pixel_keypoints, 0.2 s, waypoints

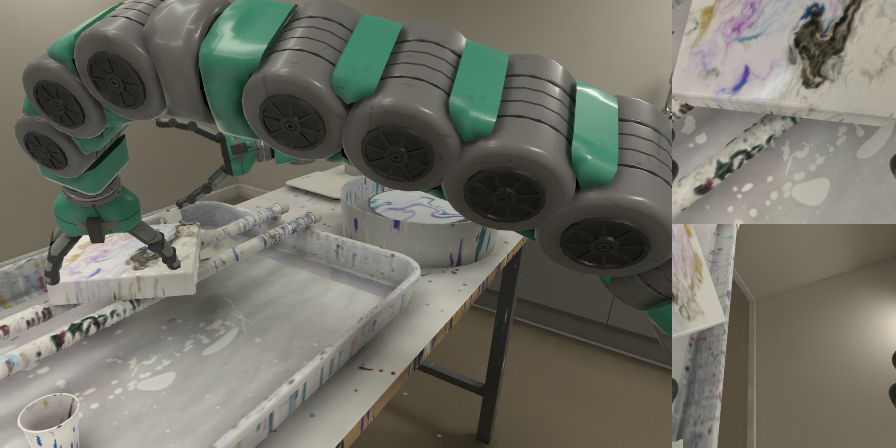R -296 -112 938, -95 22 -21, -18 -97 -18, 126, tips 0 -75 146, 12 74 147, -12 74 147. L -297 55 684, -17 64 75, 96 -5 26, 126, tips 0 75 145, 12 -74 147, -12 -74 147. Camera 489, 2 -93 -38

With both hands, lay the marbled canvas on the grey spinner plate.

R401391499345466499327348500t500500500i500500500m500500500 L264476506336558505220568505
